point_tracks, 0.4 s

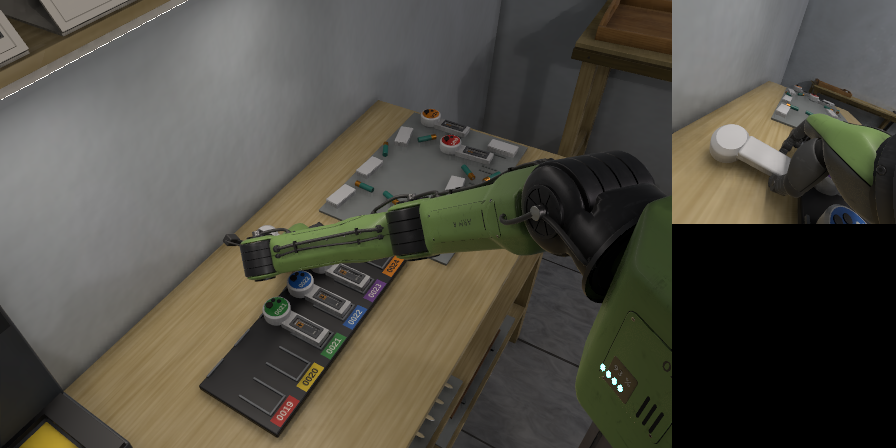R -85 67 1227, -3 46 89, 61 -69 38, 44, tips 19 26 125, 21 72 127, 4 99 116, -13 96 110. Base. Camera 918, -5 -72 -70
0: (293.2, 229.5, 1.120)
1: (285.6, 265.4, 1.215)
2: (304.7, 244.0, 1.239)
3: (0.019, 0.026, 0.125)
4: (0.021, 0.072, 0.127)
5: (0.004, 0.099, 0.116)
6: (-0.013, 0.096, 0.110)
base: (0.000, 0.000, 0.000)

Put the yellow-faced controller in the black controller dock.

0: (288.7, 225.5, 1.121)
1: (286.9, 261.0, 1.217)
2: (302.1, 244.7, 1.235)
3: (0.020, 0.031, 0.124)
4: (0.021, 0.069, 0.126)
5: (0.004, 0.100, 0.117)
6: (-0.013, 0.097, 0.111)
